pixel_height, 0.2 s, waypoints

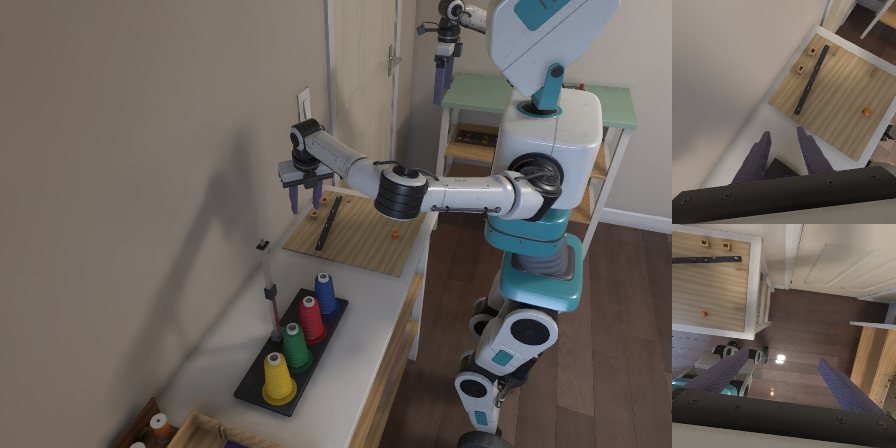R 330 599 1498, 0 100 0, 39 0 92, 128. L -107 721 1042, -10 95 29, 94 0 34, 48. Base. Camera 947, -2 60 80, 100 3 0

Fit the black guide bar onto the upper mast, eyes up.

R441092347500500500500 L309206195497514499500 B500500500
